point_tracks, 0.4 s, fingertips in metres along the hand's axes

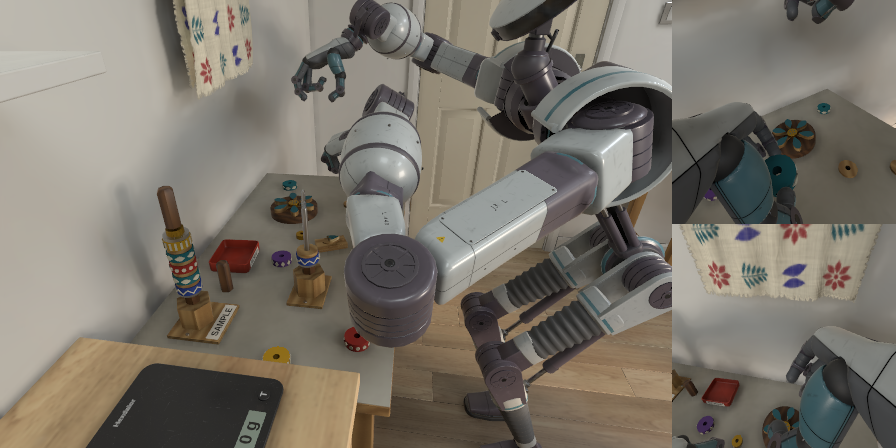R -48 -334 1096, -9 100 1, -97 -9 22, 36, tips 23 19 142, 23 97 143, 9 55 92. L 39 -128 1063, 15 63 76, 93 16 -32, 26, tips 24 -26 133, 25 -91 135, 9 -54 80. Camera 605, -2 -86 -50
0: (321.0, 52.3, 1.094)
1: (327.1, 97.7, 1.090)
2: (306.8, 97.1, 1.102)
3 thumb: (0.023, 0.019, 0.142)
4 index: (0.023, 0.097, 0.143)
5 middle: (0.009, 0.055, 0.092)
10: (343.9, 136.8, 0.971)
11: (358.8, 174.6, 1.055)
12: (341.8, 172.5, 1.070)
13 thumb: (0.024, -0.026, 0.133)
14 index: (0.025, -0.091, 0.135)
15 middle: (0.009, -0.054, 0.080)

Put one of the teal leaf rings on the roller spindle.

0: (321.0, 52.2, 1.094)
1: (327.2, 97.7, 1.090)
2: (306.8, 97.2, 1.102)
3 thumb: (0.022, 0.019, 0.142)
10: (327.0, 128.4, 0.871)
11: (342.3, 170.0, 0.958)
12: (329.6, 168.6, 0.968)
13 thumb: (0.025, -0.034, 0.131)
14 index: (0.026, -0.082, 0.132)
15 middle: (0.009, -0.055, 0.078)
